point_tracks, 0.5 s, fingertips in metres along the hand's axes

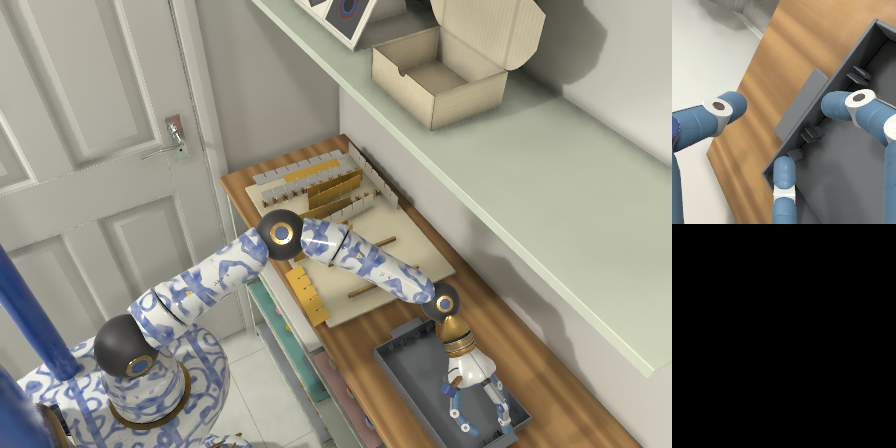R 299 377 1079, 40 91 1, -31 13 94, 60, tips 0 -38 146, 33 19 146, -33 20 147. Base. Camera 1126, -1 -70 -72
0: (467.2, 363.8, 1.078)
1: (505.0, 425.8, 1.041)
2: (481.1, 417.3, 1.117)
3 thumb: (0.000, -0.038, 0.146)
4 index: (0.033, 0.019, 0.146)
5 middle: (-0.033, 0.020, 0.147)
base: (0.000, 0.000, 0.000)

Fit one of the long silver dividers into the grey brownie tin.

0: (473.5, 351.5, 1.037)
1: (506.1, 415.8, 1.024)
2: (479.0, 400.4, 1.098)
3 thumb: (0.000, -0.037, 0.147)
4 index: (0.032, 0.020, 0.146)
base: (0.000, 0.000, -0.001)
